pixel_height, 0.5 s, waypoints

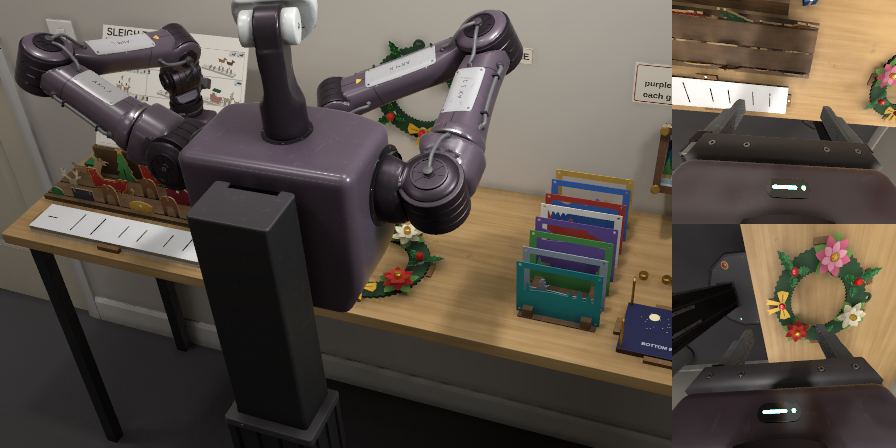R -86 1070 1409, 0 100 0, 41 0 91, 90. L -411 1033 1632, 0 100 0, 92 0 -40, 110. Base. Camera 1242, -7 60 80, 99 11 0

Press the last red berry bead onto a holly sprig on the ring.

done
